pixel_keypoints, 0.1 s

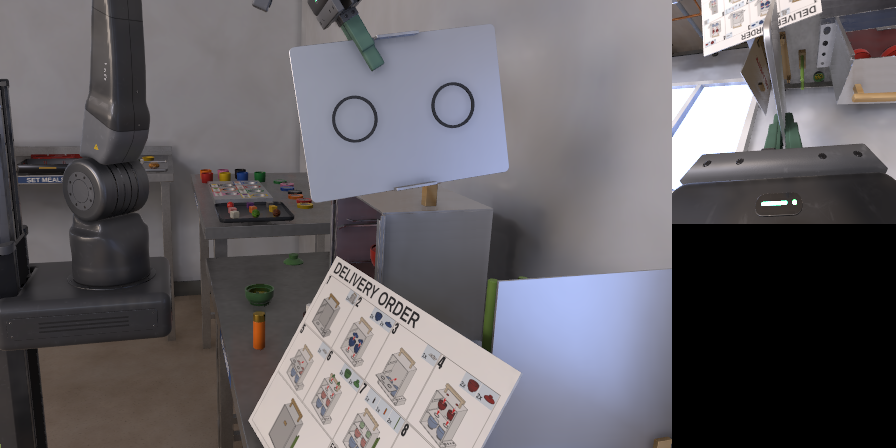R 50 -225 818, 53 83 20, -19 -11 98, 4. Base. Camera 1306, 3 -97 -24

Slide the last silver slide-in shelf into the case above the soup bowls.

R452145519498256521496259516 B500500500
